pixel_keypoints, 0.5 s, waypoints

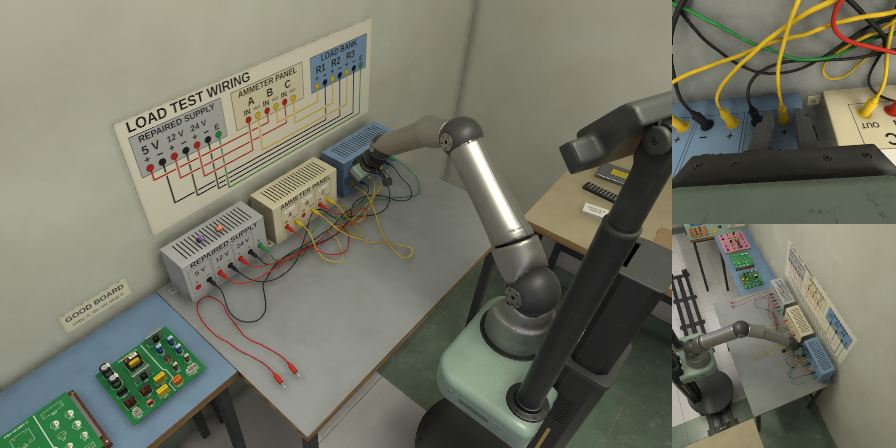R 62 -140 1642, -35 42 84, -68 50 -54, 26. Base. Camera 1868, -1 -74 -67

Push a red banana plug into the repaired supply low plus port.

R526431415510458414505471409 B500500500
